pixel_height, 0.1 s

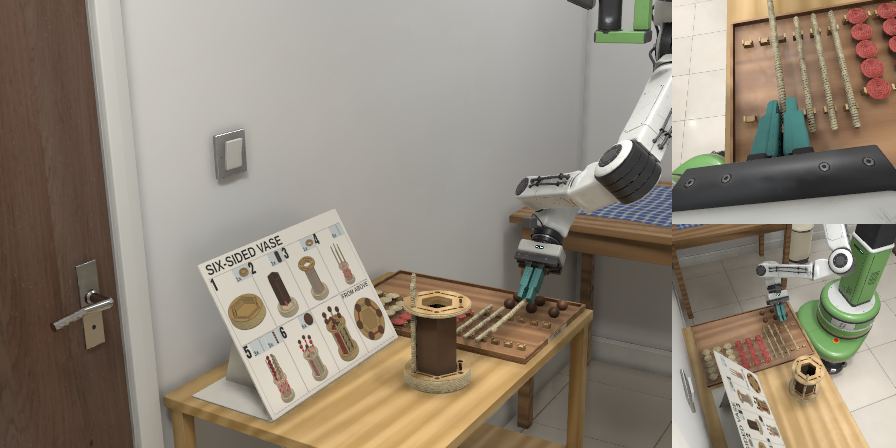R 383 711 1833, -41 69 -59, -84 -3 54, 8. Base. Camera 774, -1 28 96, 100 3 0

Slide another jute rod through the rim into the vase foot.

R525287090513491503499 B500500500
